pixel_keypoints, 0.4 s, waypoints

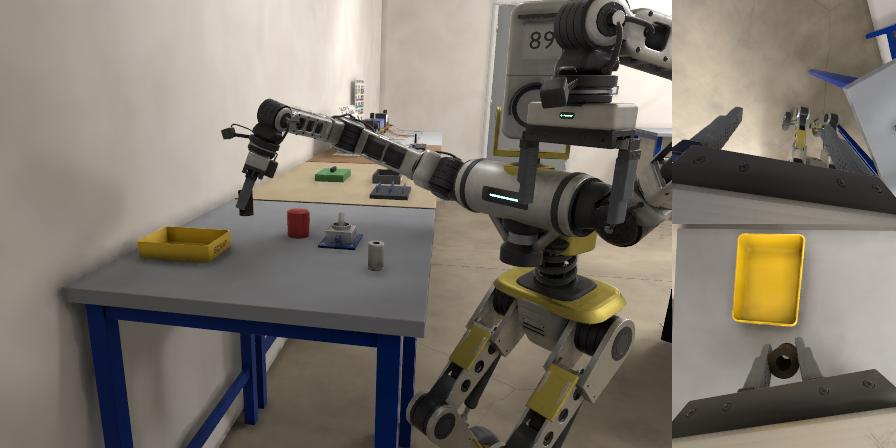R -214 -51 1146, -38 90 20, -10 -25 96, 31. L 287 -26 620, 0 97 26, -54 -22 81, 110. Base. Camera 365, 0 -97 -26

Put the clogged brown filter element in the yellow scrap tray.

R377405478357482482360475476 L742319500685454500781484500 B500500500
